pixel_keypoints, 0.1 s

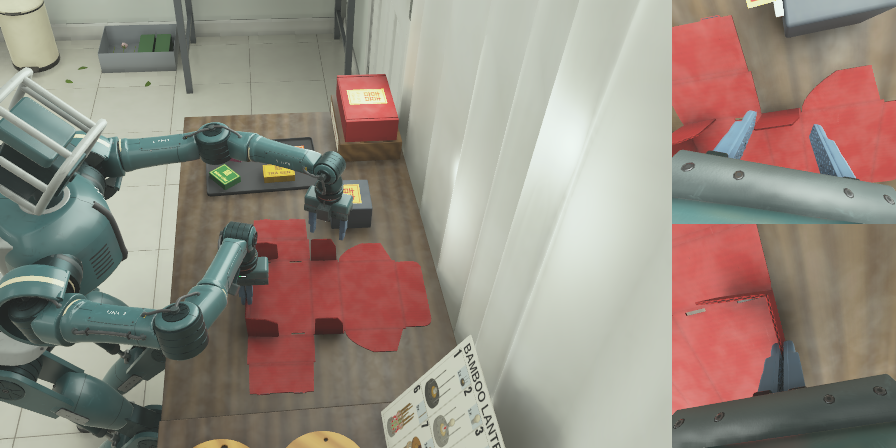R -211 176 1624, -2 71 70, -100 3 -6, 3. L -21 17 1746, -3 71 70, 95 25 -20, 67. Base. Camera 1341, 3 -71 -71

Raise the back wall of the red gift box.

R407559500413609500407610500 L492457500507515500475502500 B500500500
